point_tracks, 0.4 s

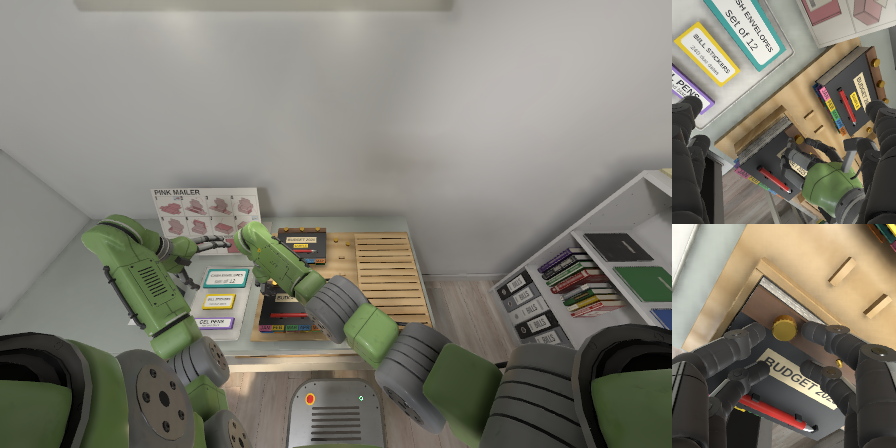R -207 214 785, 7 69 72, 76 -50 41, 28, tips 18 -22 147, 18 22 146, -18 21 146, -18 -21 146. L -387 117 679, 21 35 91, 53 -82 20, 126, tips 18 74 147, 18 -74 147, -18 -74 147, -18 74 147. Base. Camera 865, 0 -63 -77
0: (266.1, 264.8, 0.699)
1: (269.9, 288.2, 0.775)
2: (281.8, 279.8, 0.795)
3: (0.018, -0.022, 0.147)
4: (0.018, 0.022, 0.146)
5: (-0.018, 0.021, 0.146)
6: (-0.018, -0.021, 0.146)
10: (172.9, 252.3, 0.570)
11: (222.5, 241.3, 0.694)
12: (191.4, 282.6, 0.665)
13: (0.018, 0.074, 0.147)
14: (0.018, -0.074, 0.147)
15: (-0.018, -0.074, 0.147)
16: (-0.018, 0.074, 0.147)
base: (0.000, 0.000, 0.000)

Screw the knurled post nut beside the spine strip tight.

0: (267.0, 264.5, 0.704)
1: (276.6, 286.5, 0.783)
2: (280.0, 276.8, 0.806)
3: (0.018, -0.016, 0.147)
4: (0.018, 0.016, 0.146)
5: (-0.018, 0.017, 0.146)
6: (-0.018, -0.017, 0.146)
10: (172.8, 252.4, 0.570)
11: (222.5, 241.4, 0.693)
12: (191.3, 282.7, 0.665)
